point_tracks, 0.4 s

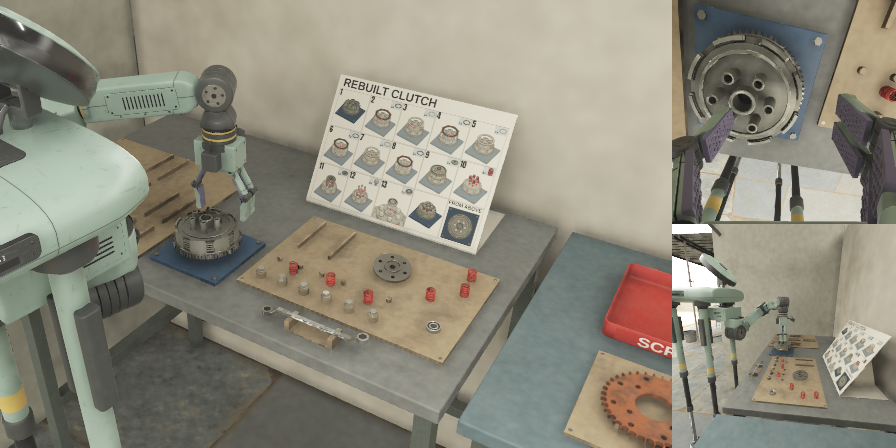R -221 -35 1436, -3 84 54, 94 20 -27, 88. Base. Camera 856, 3 -85 -53
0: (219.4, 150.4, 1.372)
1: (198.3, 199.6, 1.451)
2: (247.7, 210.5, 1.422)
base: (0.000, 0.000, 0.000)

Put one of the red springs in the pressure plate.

0: (255.0, 161.0, 1.352)
1: (243.1, 215.5, 1.416)
2: (271.0, 216.7, 1.415)
